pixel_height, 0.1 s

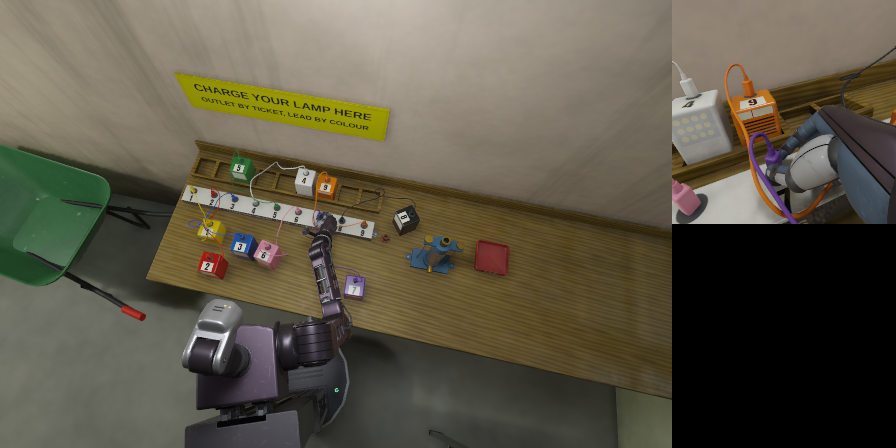R -78 1329 565, -43 64 64, 78 -9 62, 1, tips 15 31 104, 13 52 106, 6 38 53, -8 36 47, -18 35 42. Base. Camera 1387, -1 93 37, 100 1 0

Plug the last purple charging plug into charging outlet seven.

R320216052499500499499t501522490i505475489m500499501r500500500l500500501 B500500500
